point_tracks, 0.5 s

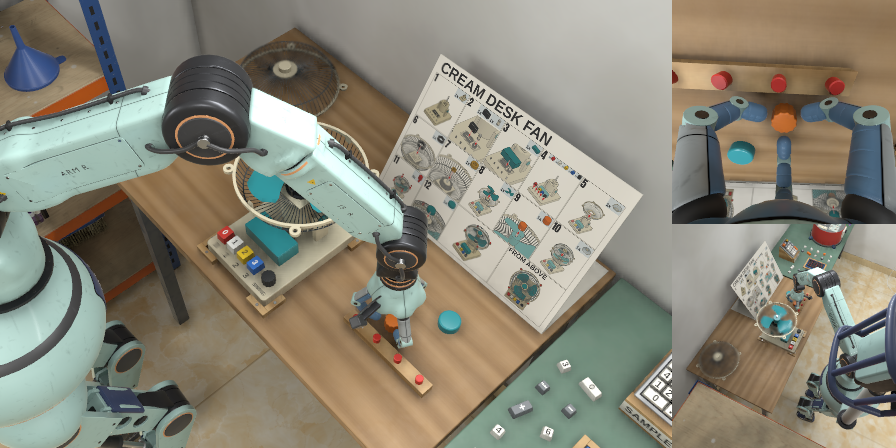R 98 167 1294, 1 58 81, -25 -79 56, 42, tips 0 -29 133, 25 14 133, -25 14 133. Base. Camera 1168, 0 -58 -81
0: (396.0, 284.3, 1.197)
1: (397.4, 335.9, 1.277)
2: (386.7, 305.1, 1.312)
3: (0.000, -0.029, 0.133)
4: (0.025, 0.014, 0.133)
5: (-0.025, 0.014, 0.133)
base: (0.000, 0.000, 0.000)

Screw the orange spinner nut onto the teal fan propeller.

0: (396.0, 284.3, 1.196)
1: (395.9, 331.7, 1.281)
2: (388.1, 309.0, 1.307)
3: (0.000, -0.021, 0.133)
4: (0.018, 0.010, 0.133)
5: (-0.017, 0.010, 0.133)
